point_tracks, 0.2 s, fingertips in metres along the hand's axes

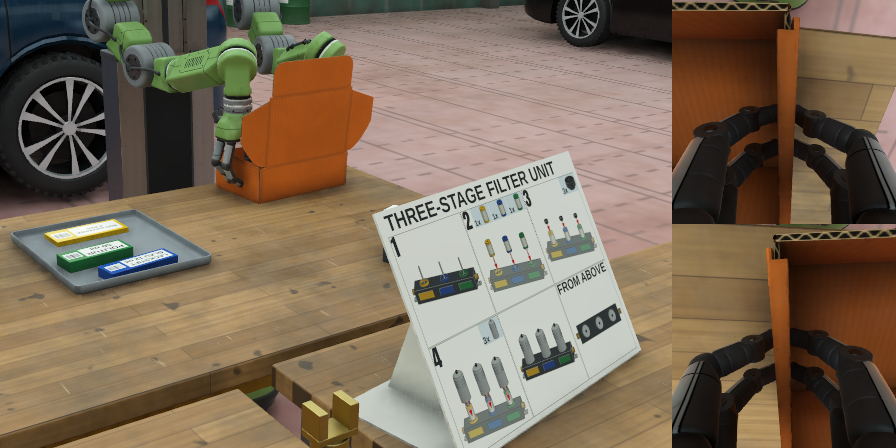R -207 -95 1957, -2 94 33, 76 -20 62, 3, tips 18 -10 143, 18 9 144, -18 9 144, -18 -10 143. L -30 -139 2103, -2 94 33, 76 -19 62, 3, tips 19 10 144, 18 -9 143, -18 -8 143, -18 11 144. Base. Camera 602, 3 -94 -33
0: (237.2, 123.5, 1.917)
1: (233.4, 179.5, 1.950)
2: (242.4, 177.7, 1.964)
3 thumb: (0.018, -0.010, 0.143)
4 index: (0.018, 0.009, 0.144)
5 middle: (-0.018, 0.009, 0.144)
6 ring: (-0.018, -0.010, 0.143)
10: (322.9, 111.1, 2.064)
11: (325.7, 161.8, 2.110)
12: (317.8, 163.4, 2.096)
13 thumb: (0.019, 0.010, 0.144)
14 index: (0.018, -0.009, 0.143)
15 middle: (-0.018, -0.008, 0.143)
16 ring: (-0.018, 0.011, 0.144)
base: (0.000, 0.000, 0.000)

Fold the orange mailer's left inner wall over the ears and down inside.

0: (237.3, 124.7, 1.918)
1: (234.0, 180.5, 1.952)
2: (241.8, 178.9, 1.964)
3 thumb: (0.018, 0.008, 0.132)
4 index: (0.018, -0.012, 0.134)
5 middle: (-0.018, -0.012, 0.134)
6 ring: (-0.018, 0.018, 0.125)
10: (323.0, 111.5, 2.063)
11: (325.0, 162.3, 2.110)
12: (318.3, 163.6, 2.097)
13 thumb: (0.019, -0.005, 0.136)
14 index: (0.018, 0.014, 0.130)
15 middle: (-0.018, 0.014, 0.131)
16 ring: (-0.018, -0.014, 0.130)
